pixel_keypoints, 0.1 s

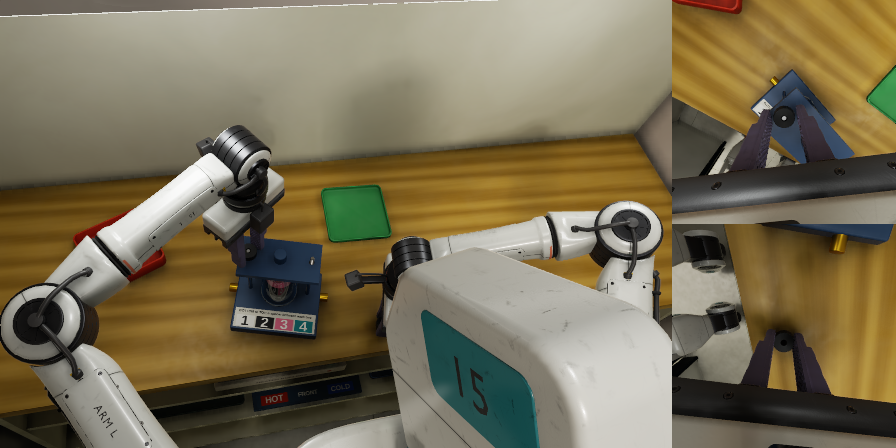R 92 193 1044, -10 53 84, 8 -84 53, 25. L -151 46 922, -10 53 84, 61 -64 47, 35. Camera 990, 11 -52 -85

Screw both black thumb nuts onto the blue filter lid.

R558608500546653507546639494 L409481500416533491408544509
